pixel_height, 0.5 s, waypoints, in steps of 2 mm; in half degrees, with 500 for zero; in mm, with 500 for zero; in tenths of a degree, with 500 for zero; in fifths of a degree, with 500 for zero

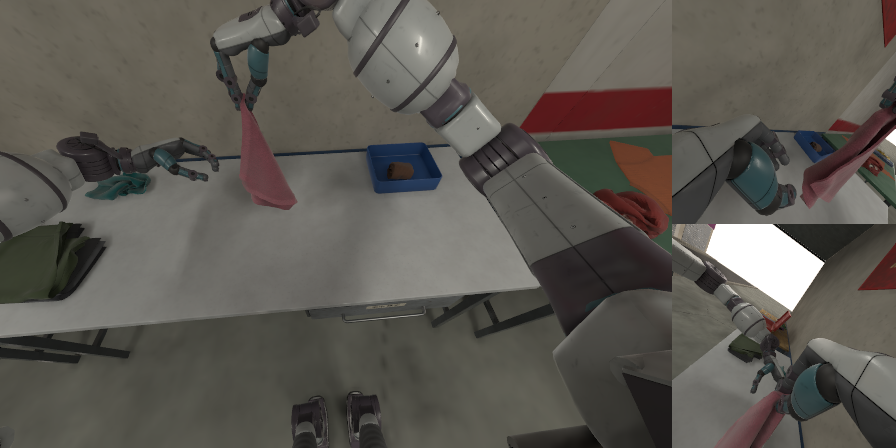R -196 234 491, -29 96 2, -96 -29 5, 0, tips 20 49 154, 31 63 155, 7 63 154. L -371 434 501, 86 46 -23, -26 -1 -97, 33, tips 21 -33 153, 30 -85 154, 6 -87 154. Base. Head -6 54. Camera 1486, 0 81 58, 100 0 0

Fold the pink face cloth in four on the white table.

R243099626500500500500t507540480i497474487m500488494 L223166527495528487506t499504500i500498501m500499500 B500500500 E501500
